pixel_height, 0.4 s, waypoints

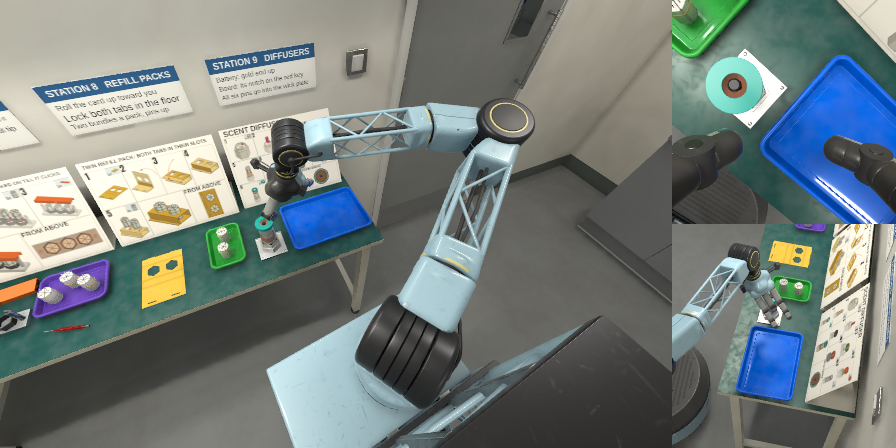R -169 643 581, -24 95 19, 46 -7 88, 60, tips 0 -43 167, 30 122 159, 0 40 169, -30 124 158. Camera 842, 0 79 62, 100 0 0

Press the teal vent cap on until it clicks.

R291199211501516516501t500500500i500503497m500500500r500501499
